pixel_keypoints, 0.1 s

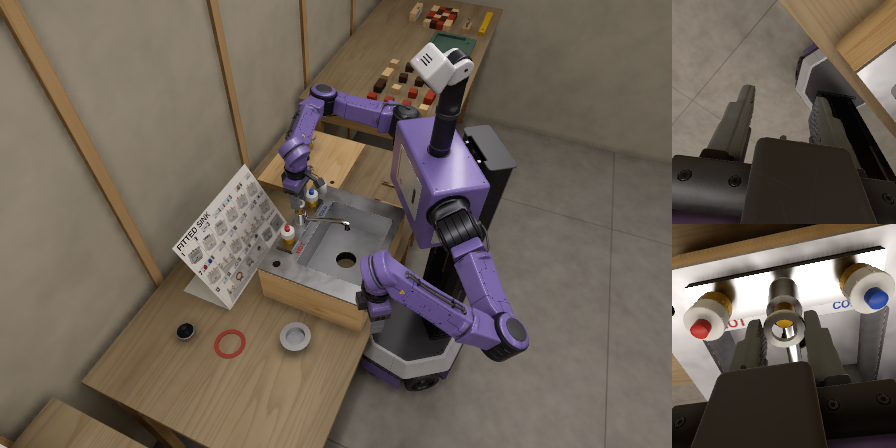R -120 -73 1430, 0 65 76, 40 -70 60, 36. L 94 237 1111, 0 65 76, -20 -74 64, 51. Base. Camera 1323, 0 -65 -76

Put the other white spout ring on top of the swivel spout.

R460426502461469509464463494 L539601500 B500500500
